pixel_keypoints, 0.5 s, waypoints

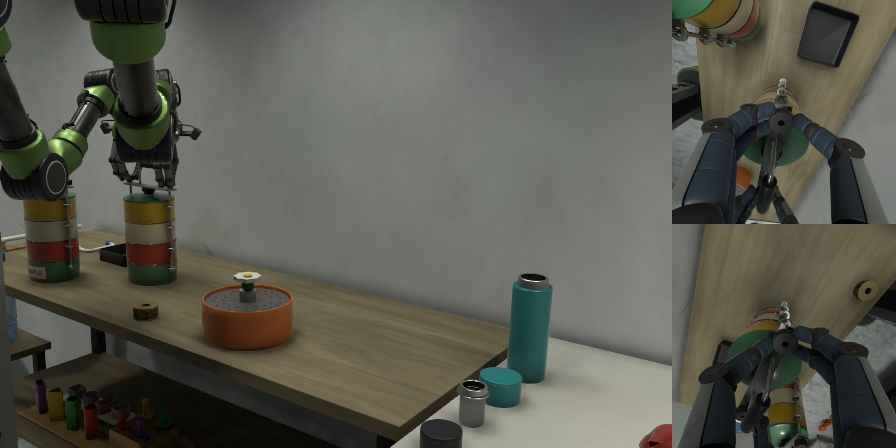R -407 -107 1697, -2 98 21, -7 20 -98, 20, tips 0 -20 146, 12 19 147, -12 16 147. L -525 -128 1782, -2 98 21, 47 -17 86, 19, tips 0 18 147, 12 -18 147, -12 -19 148. Base. Camera 1322, 2 -98 -21

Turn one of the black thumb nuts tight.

R332359499337432493329434506t500506497i500491498m500493498 L293354499300424492291424507t500490495i500508497m500508497 B500500500
